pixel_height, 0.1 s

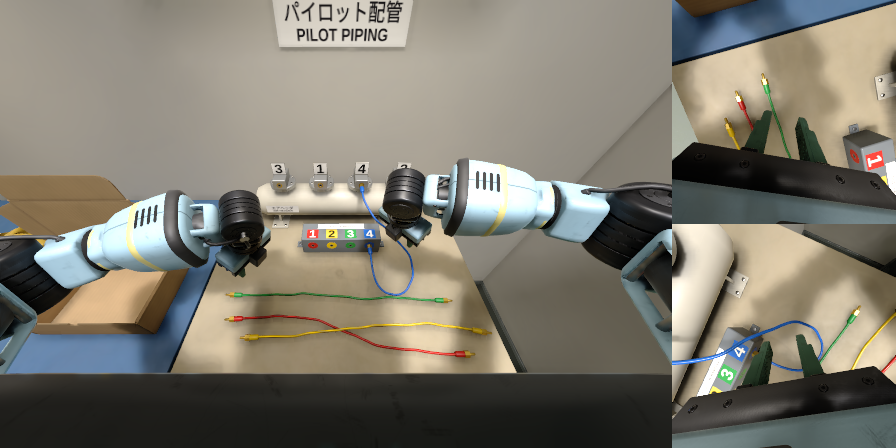R 178 454 375, 26 93 27, 65 4 -76, 34. L -218 475 303, -26 96 14, 48 1 88, 35. Base. Head 0 47. Camera 610, 0 73 68, 100 0 0

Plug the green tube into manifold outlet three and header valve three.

R410245143499520498500 L244267128501488503500
